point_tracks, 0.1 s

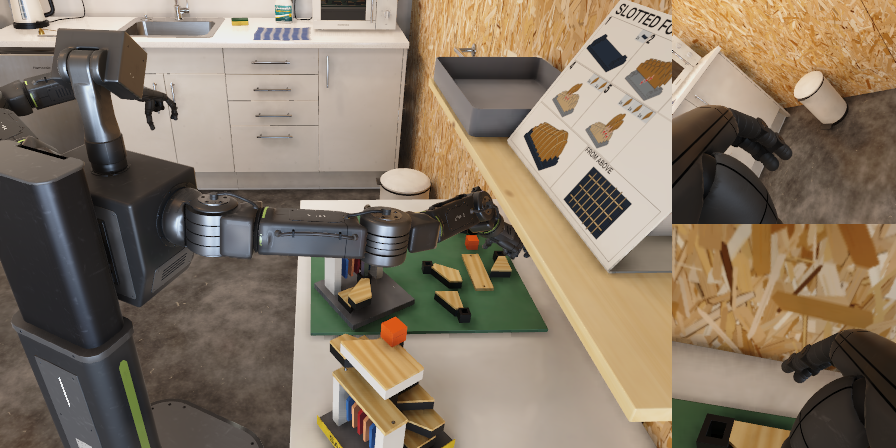R 416 61 1302, 10 53 84, 97 14 -20, 81, tips 13 -8 104, 20 88 105, 5 89 105, -8 34 55, -18 33 50. L -496 -295 1522, 8 78 61, -65 51 -56, 60, tips 13 -3 105, 20 -75 105, 5 -76 105, -9 -33 56, -18 -32 50. Base. Camera 1561, 1 -85 -53
0: (513.7, 221.9, 1.200)
1: (483.7, 244.7, 1.312)
2: (526.1, 250.9, 1.291)
3: (0.013, -0.008, 0.104)
4: (0.020, 0.088, 0.105)
5: (0.005, 0.089, 0.105)
6: (-0.008, 0.034, 0.055)
7: (-0.018, 0.033, 0.050)
10: (149.8, 80.3, 1.449)
11: (150.4, 125.7, 1.500)
12: (173.7, 114.6, 1.545)
13: (0.013, -0.003, 0.105)
14: (0.020, -0.075, 0.105)
15: (0.005, -0.076, 0.105)
16: (-0.009, -0.033, 0.056)
17: (-0.018, -0.032, 0.050)
base: (0.000, 0.000, 0.000)

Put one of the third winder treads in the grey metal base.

0: (510.4, 233.1, 1.216)
1: (482.9, 254.9, 1.327)
2: (521.5, 260.7, 1.307)
3: (0.012, -0.002, 0.104)
4: (0.020, 0.083, 0.105)
5: (0.005, 0.084, 0.105)
6: (-0.009, 0.034, 0.055)
7: (-0.017, 0.033, 0.050)
10: (149.9, 80.3, 1.449)
11: (150.4, 125.8, 1.500)
12: (173.8, 114.5, 1.545)
17: (-0.017, -0.033, 0.049)
